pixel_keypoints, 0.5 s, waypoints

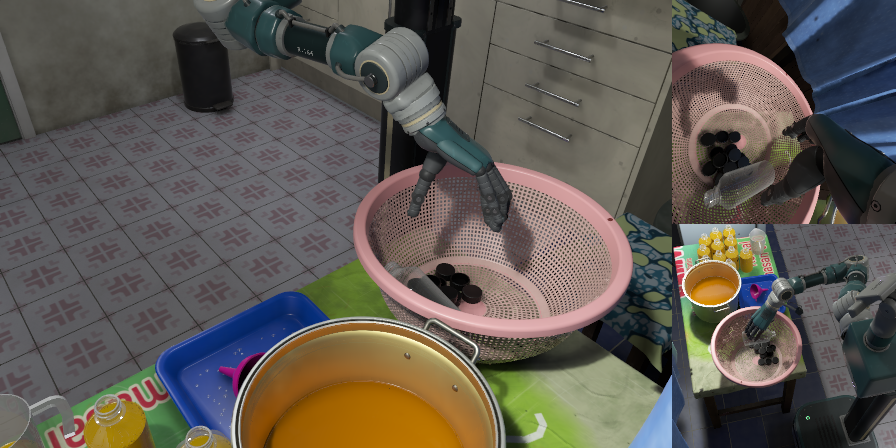R 163 -16 811, -6 91 41, 99 11 -11, 92, tips 15 -8 124, 21 97 127, 4 102 125, -12 102 122, -28 101 104. Camera 670, 0 -80 -60

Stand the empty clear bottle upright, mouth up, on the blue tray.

R597414551562548490627530561t500500500i500504498m500500500r500500500l500500500
